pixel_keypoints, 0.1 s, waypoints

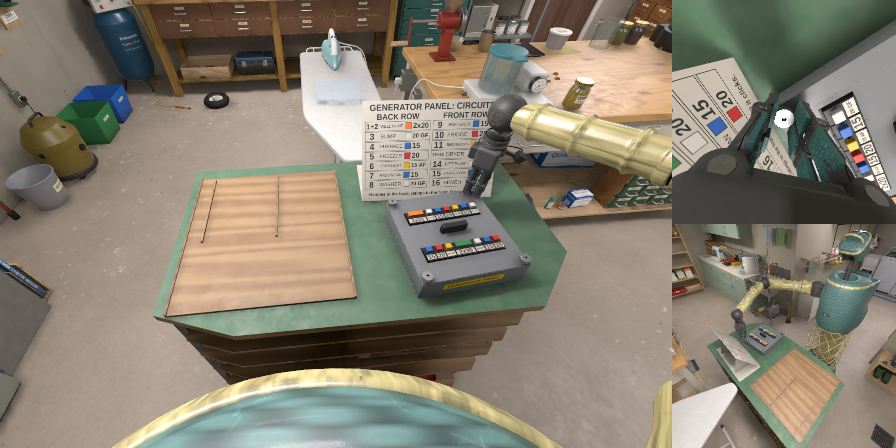R 410 -109 905, 0 67 74, -61 59 -53, 23. Base. Head -1 48. Camera 1571, 0 -67 -74

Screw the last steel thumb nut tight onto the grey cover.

R652393500638439497635448502 B500500500 E503498
